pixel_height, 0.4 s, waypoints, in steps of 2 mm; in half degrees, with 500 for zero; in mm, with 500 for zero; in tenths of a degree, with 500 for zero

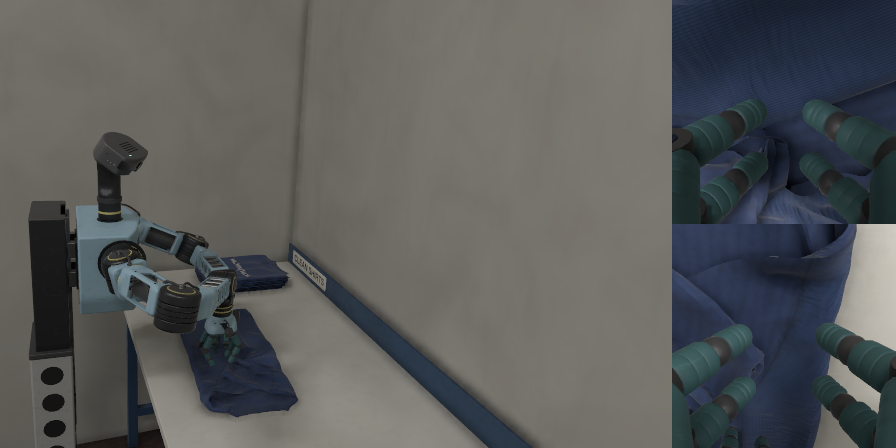R -255 840 1496, 0 100 0, -90 0 -44, 36, tips 18 -26 131, 19 26 131, -19 26 131, -19 -26 131. L -276 895 1657, 1 100 0, -4 0 100, 20, tips 19 18 131, 19 -18 131, -19 -18 131, -19 18 131. Base. Camera 1750, 2 27 96, 100 -9 0

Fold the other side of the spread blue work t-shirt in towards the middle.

R228361440499441501499t500500500i500500500m500500500r500500500 L218325443500474500500t500499500i500500500m500500500r500500500 B500500500
